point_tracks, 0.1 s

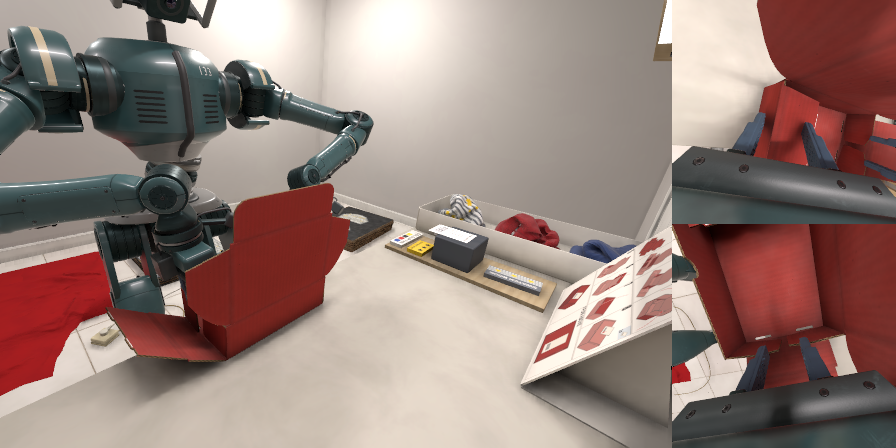R -237 135 546, 3 89 46, 75 29 -60, 43. L -75 100 695, -1 98 -18, -58 -15 -80, 52. Base. Camera 1223, 7 -93 -37
0: (181.2, 241.3, 0.492)
1: (189.9, 293.2, 0.566)
2: (207.6, 309.1, 0.527)
10: (302.2, 215.3, 0.717)
11: (289.6, 267.8, 0.666)
12: (311.3, 268.9, 0.724)
base: (0.000, 0.000, 0.000)

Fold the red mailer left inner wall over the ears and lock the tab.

0: (181.5, 244.8, 0.494)
1: (189.5, 295.7, 0.568)
2: (207.4, 312.2, 0.530)
10: (295.1, 220.6, 0.714)
11: (290.0, 275.6, 0.674)
12: (311.7, 271.9, 0.727)
